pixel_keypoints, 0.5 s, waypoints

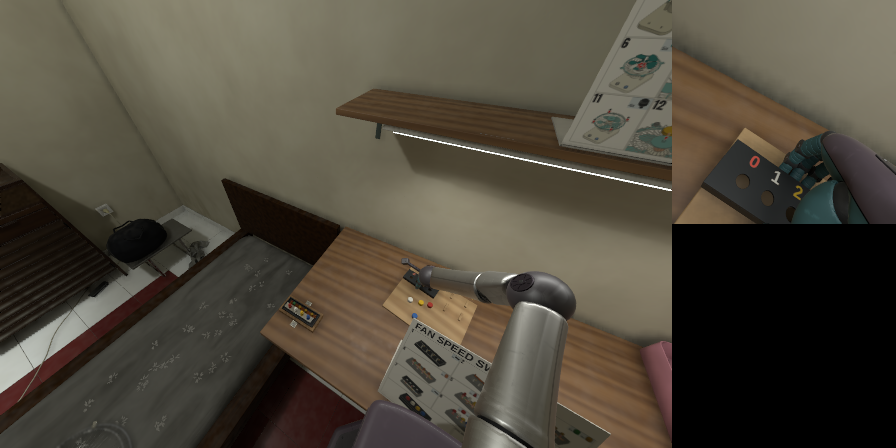R 376 258 993, -6 68 73, 65 -52 55, 50, tips 16 16 124, 20 81 125, 4 81 125, -13 80 122, -28 79 109. Base. Camera 895, 0 -73 -69

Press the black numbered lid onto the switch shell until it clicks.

R594554463581584470587571463t500531492i500480497m500489498r500494499l500497500 B500500500
